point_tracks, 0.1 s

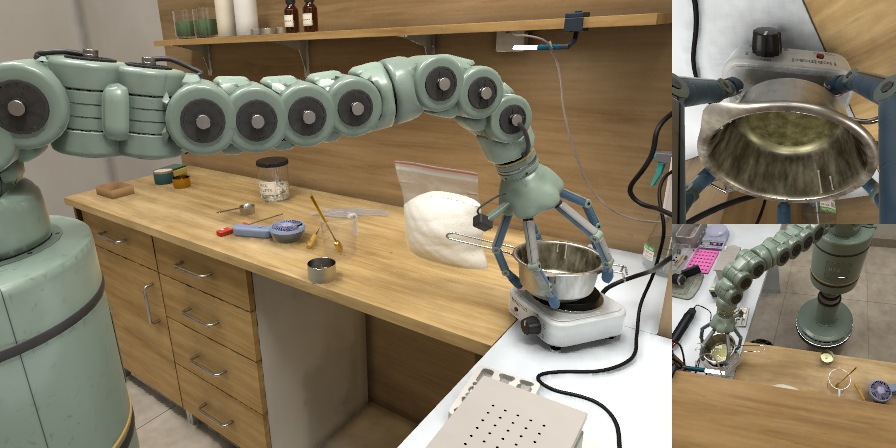R 367 75 849, 49 79 38, 47 -60 65, 131, tips 0 -72 192, 67 -22 192, 41 57 191, -43 59 191, -67 -22 192. Camera 485, -5 -94 -34
0: (536.2, 210.0, 0.804)
1: (552.5, 301.6, 0.800)
2: (569.8, 240.2, 0.898)
3: (0.000, -0.072, 0.192)
4: (0.067, -0.022, 0.192)
5: (0.041, 0.057, 0.191)
6: (-0.043, 0.059, 0.191)
7: (-0.067, -0.022, 0.192)

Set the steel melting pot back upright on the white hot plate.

0: (535.6, 207.7, 0.803)
1: (551.7, 300.3, 0.797)
2: (569.5, 237.3, 0.898)
3: (0.000, -0.073, 0.192)
4: (0.069, -0.023, 0.192)
5: (0.042, 0.058, 0.191)
6: (-0.044, 0.060, 0.191)
7: (-0.069, -0.023, 0.192)
